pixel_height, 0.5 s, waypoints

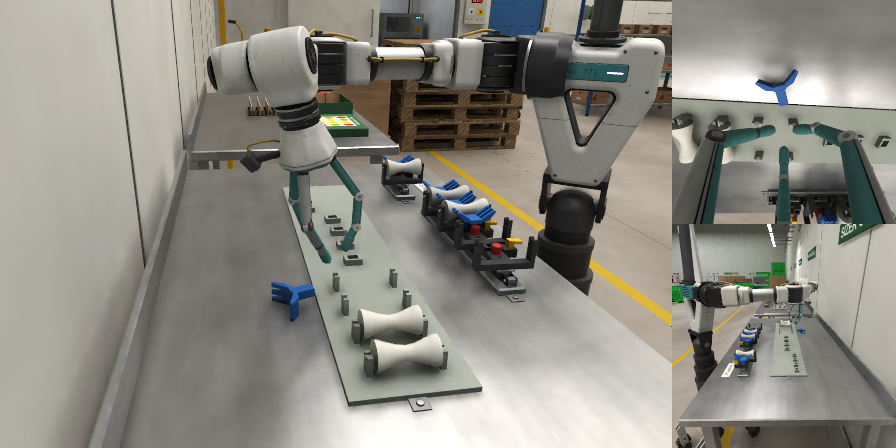R -3 344 769, 21 97 9, 25 -15 96, 31, tips 0 -22 199, 19 11 200, -19 11 200. Base. Camera 438, 1 37 93, 100 -2 0

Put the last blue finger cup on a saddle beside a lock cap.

R294270064532579498499t500500500i500500500m500500500 B500500500
